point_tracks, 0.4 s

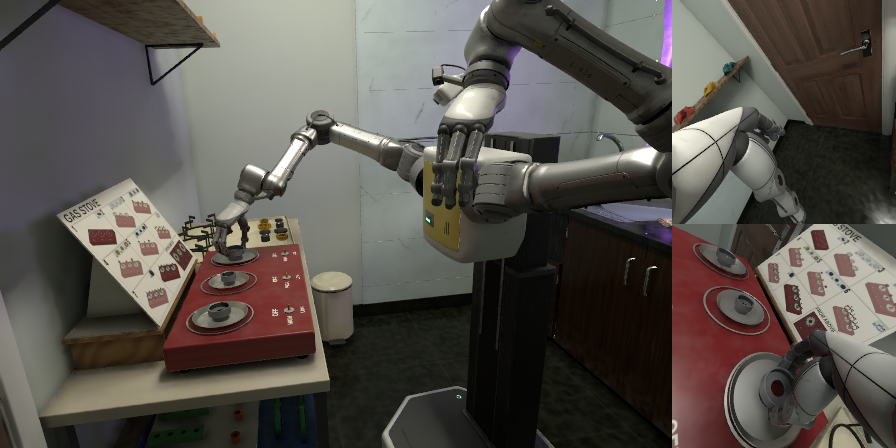R -318 76 1286, 1 95 32, -67 24 -70, 53, tips 13 15 134, 26 84 135, 7 84 135, -11 47 60. L 176 -52 600, 4 96 29, 53 -26 81, 104, tips 9 10 133, 25 -112 135, 6 -113 135, -11 -113 131. Base. Camera 535, -4 -96 -28
0: (229.5, 210.4, 1.248)
1: (242.8, 244.0, 1.312)
2: (223.0, 250.7, 1.260)
3: (0.013, 0.015, 0.134)
4: (0.026, 0.084, 0.135)
5: (0.007, 0.084, 0.135)
6: (-0.011, 0.047, 0.060)
10: (459.8, 101.1, 0.566)
11: (467.5, 179.5, 0.650)
12: (442.2, 195.9, 0.550)
13: (0.009, 0.010, 0.133)
14: (0.025, -0.112, 0.135)
15: (0.006, -0.113, 0.135)
16: (-0.011, -0.113, 0.131)
base: (0.000, 0.000, 0.000)

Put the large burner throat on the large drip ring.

0: (228.4, 211.6, 1.254)
1: (240.7, 246.1, 1.309)
2: (224.8, 251.4, 1.267)
3: (0.012, 0.030, 0.132)
4: (0.026, 0.077, 0.134)
5: (0.007, 0.076, 0.133)
6: (-0.011, 0.046, 0.061)
10: (459.9, 101.2, 0.566)
11: (467.6, 179.7, 0.650)
12: (442.3, 196.1, 0.550)
